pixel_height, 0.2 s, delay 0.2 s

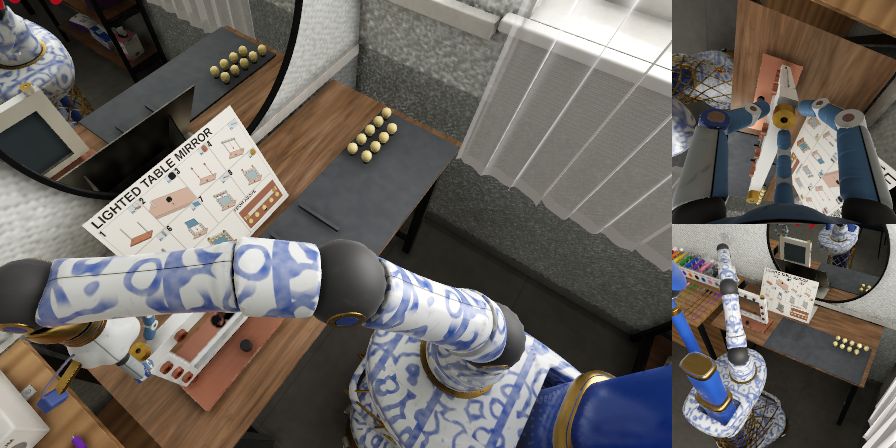R -315 618 129, 0 100 -1, -65 1 76, 38, tips 0 -27 146, 24 13 147, -23 13 147. Base. Camera 905, 0 86 51, 100 0 0

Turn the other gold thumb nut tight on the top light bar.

R137349287500388501501t500499500i500500500m500500500 B500500500
